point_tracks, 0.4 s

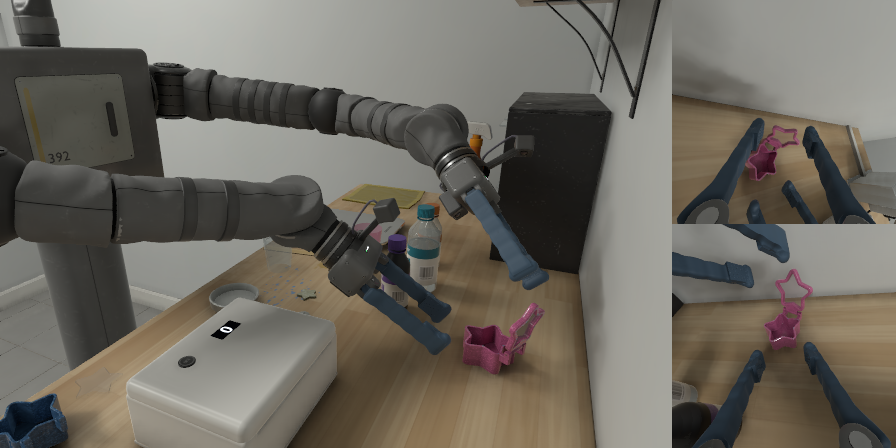R 137 138 607, 78 62 2, -25 34 -91, 61. L 243 59 564, 35 80 -49, -55 -25 -80, 60. Camera 385, 0 -94 -35
0: (366.6, 268.9, 0.604)
1: (435.8, 308.1, 0.643)
2: (433.4, 340.2, 0.570)
10: (477.4, 197.4, 0.624)
11: (518.2, 263.9, 0.532)
12: (531.3, 274.4, 0.596)

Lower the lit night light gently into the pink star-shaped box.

0: (322.2, 238.7, 0.611)
1: (374.2, 291.5, 0.668)
2: (369.0, 318.9, 0.596)
10: (462.1, 160.6, 0.661)
11: (491.5, 230.5, 0.589)
12: (515.2, 228.7, 0.652)
